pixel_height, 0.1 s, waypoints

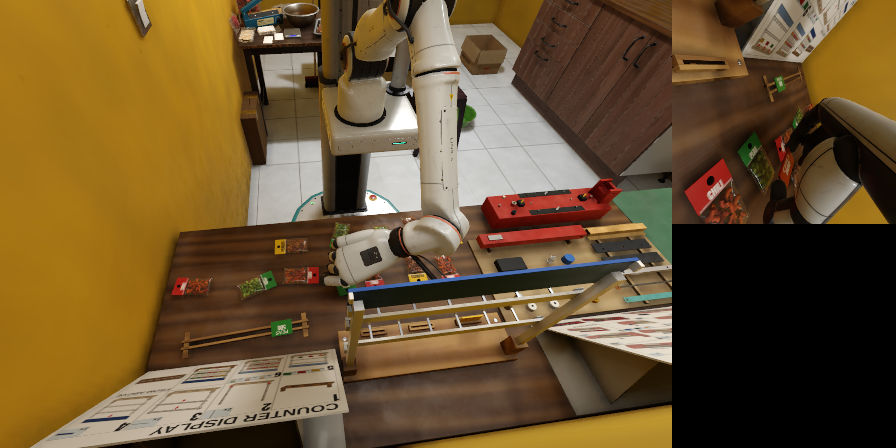R 25 693 388, -28 84 46, -88 -4 -47, 28, tips 23 32 156, 23 100 156, 9 62 97, -14 58 86, -31 57 78. Base. Camera 743, 1 79 61, 100 -1 0

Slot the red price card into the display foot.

R345269052491502500498t500502499i500499499m500500500r500500500l500500501 B501501500
